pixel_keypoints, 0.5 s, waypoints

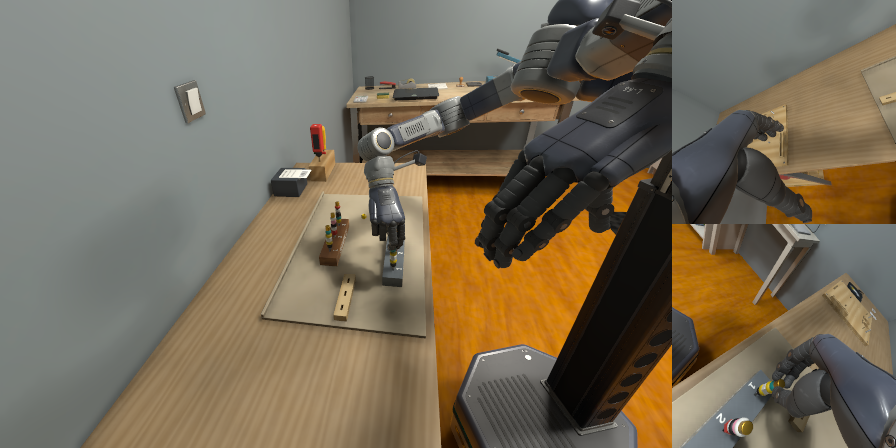R 139 44 790, 9 83 55, 10 54 -83, 4, tips 15 38 124, 24 57 125, 6 56 124, -10 40 61, -21 40 55. L 204 7 316, 8 83 55, 98 -15 8, 96, tips 15 12 123, 21 -106 124, 4 -106 125, -13 -107 122, -28 -104 102. Base. Camera 1402, -8 -83 -55

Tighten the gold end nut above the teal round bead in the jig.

R557462500559524491555529506t502510497i498493498m500496498r500500496l500501497 L747319499 B500500500
